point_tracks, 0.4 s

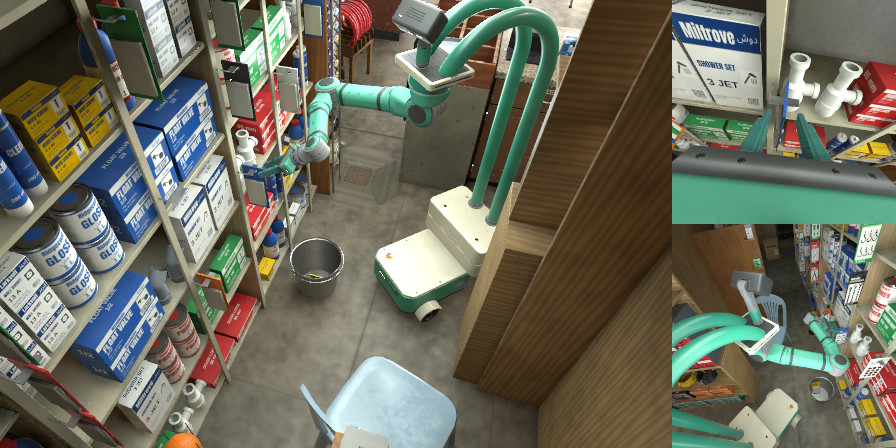R -280 -212 1909, -78 20 60, 30 -72 63, 46. Camera 2296, 0 -66 -75
0: (285.6, 160.4, 1.837)
1: (260.4, 174.5, 1.888)
2: (267.0, 163.6, 1.930)

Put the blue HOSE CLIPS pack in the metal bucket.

0: (281.7, 161.9, 1.846)
1: (256.6, 175.8, 1.896)
2: (263.2, 164.9, 1.938)
